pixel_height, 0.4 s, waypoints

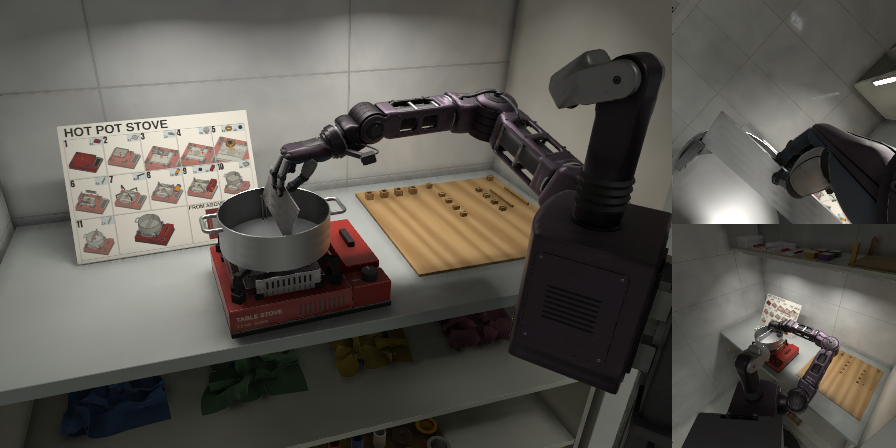R -95 425 927, -46 88 -15, -82 -48 -31, 0, tips 12 35 103, 20 44 105, 5 43 105, -8 36 47, -18 35 42. Base. Camera 643, 0 47 88, 100 -1 0

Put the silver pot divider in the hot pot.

R275191217510500474500t504535477i495482490m498479485r500500500l500500500 B500500500
